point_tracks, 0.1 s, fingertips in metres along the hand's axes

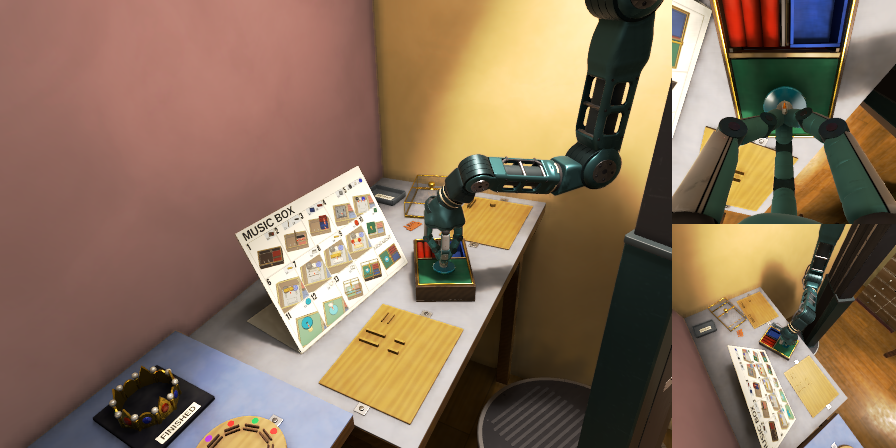R 264 78 1137, 10 87 49, 80 23 -56, 0, tips 0 -8 153, 7 4 153, -6 4 153. Base. Camera 734, -10 -87 -48
0: (443.4, 211.6, 1.078)
1: (438.8, 253.6, 1.142)
2: (446.4, 255.8, 1.131)
3 thumb: (0.000, -0.008, 0.153)
4 index: (0.007, 0.004, 0.153)
5 middle: (-0.006, 0.004, 0.153)
base: (0.000, 0.000, 0.000)

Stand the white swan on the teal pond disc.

0: (443.2, 215.9, 1.085)
1: (439.0, 257.5, 1.149)
2: (446.5, 259.6, 1.138)
3 thumb: (0.000, -0.003, 0.150)
4 index: (0.002, 0.001, 0.150)
5 middle: (0.000, 0.000, 0.150)
